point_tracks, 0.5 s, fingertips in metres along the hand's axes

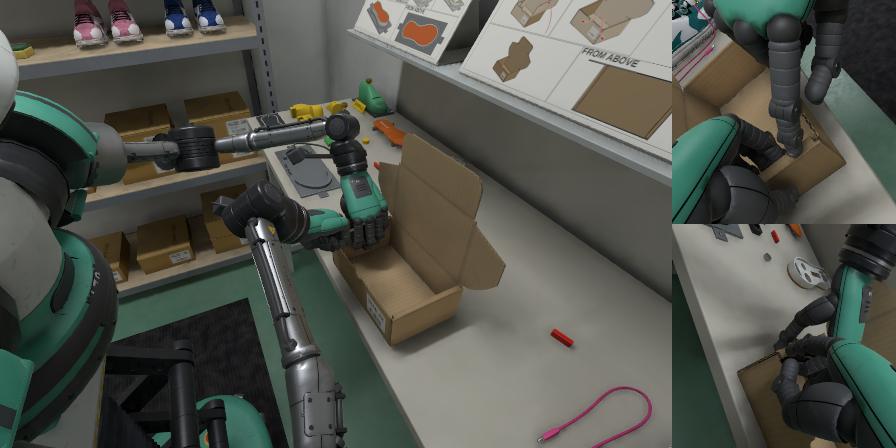R -15 63 635, 25 77 59, 51 -62 59, 0, tips 33 78 95, 28 117 118, 5 40 64, -10 38 59, -22 38 54. L 40 29 723, 0 72 69, -39 -64 66, 6, tips 15 -44 123, 21 -65 125, 5 -65 125, -13 -64 121, -27 -62 109. Base. Camera 1371, -4 -77 -64
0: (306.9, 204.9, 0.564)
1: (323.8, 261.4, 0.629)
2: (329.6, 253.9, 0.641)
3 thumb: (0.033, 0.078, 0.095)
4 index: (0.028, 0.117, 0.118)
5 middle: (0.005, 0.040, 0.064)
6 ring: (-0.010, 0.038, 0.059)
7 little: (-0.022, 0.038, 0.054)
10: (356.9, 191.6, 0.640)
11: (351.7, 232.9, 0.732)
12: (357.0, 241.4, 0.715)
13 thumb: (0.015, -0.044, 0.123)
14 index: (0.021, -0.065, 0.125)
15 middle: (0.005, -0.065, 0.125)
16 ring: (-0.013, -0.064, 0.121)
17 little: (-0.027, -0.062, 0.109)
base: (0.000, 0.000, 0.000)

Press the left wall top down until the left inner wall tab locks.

0: (309.4, 193.9, 0.561)
1: (324.6, 254.1, 0.622)
2: (330.5, 247.0, 0.634)
4 index: (0.031, 0.097, 0.126)
7 little: (-0.023, 0.037, 0.055)
10: (357.1, 192.1, 0.642)
11: (352.3, 234.2, 0.732)
12: (356.4, 240.7, 0.718)
13 thumb: (0.015, -0.047, 0.122)
14 index: (0.022, -0.061, 0.124)
15 middle: (0.005, -0.064, 0.124)
16 ring: (-0.012, -0.064, 0.121)
